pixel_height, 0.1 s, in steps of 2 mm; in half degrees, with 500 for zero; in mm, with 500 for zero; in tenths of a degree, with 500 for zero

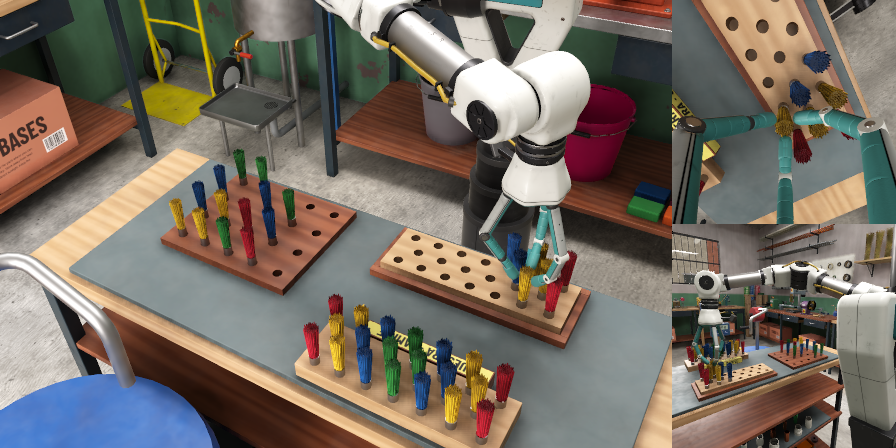R 231 704 735, 3 100 0, 100 -3 -4, 22, tips 0 -16 198, 16 9 198, -15 10 198. Base. Camera 1659, -4 63 77, 100 6 0

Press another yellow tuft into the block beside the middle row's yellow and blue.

R518253492500500500501t500499500i500500500m500500500
